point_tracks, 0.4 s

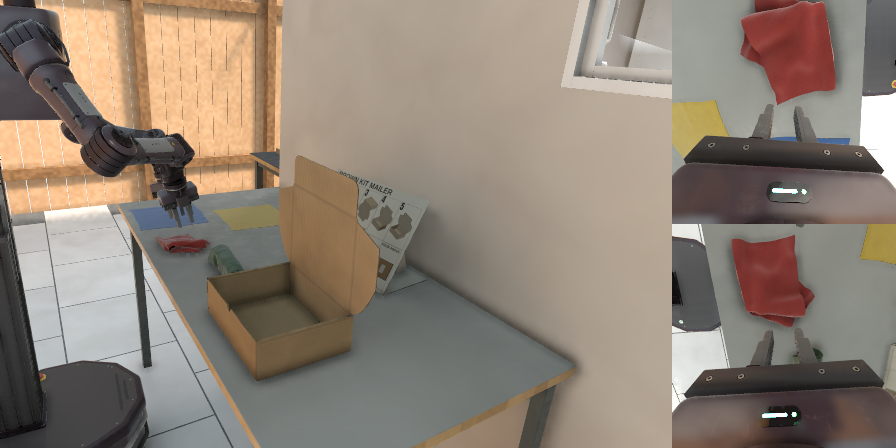R -483 -10 1525, 3 81 59, 81 -36 47, 30. L -556 -38 1665, 17 92 35, -96 24 -17, 29. Base. Camera 1461, 6 -94 -34
0: (175.5, 187.9, 1.454)
1: (176.4, 222.8, 1.513)
2: (191.3, 217.2, 1.536)
10: (165.8, 179.3, 1.624)
11: (168.6, 213.8, 1.661)
12: (182.7, 210.6, 1.670)
base: (0.000, 0.000, 0.000)

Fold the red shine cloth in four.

0: (191.1, 187.7, 1.470)
1: (186.8, 222.1, 1.524)
2: (200.5, 217.9, 1.550)
10: (177.3, 185.5, 1.639)
11: (175.3, 218.7, 1.679)
12: (188.9, 218.2, 1.680)
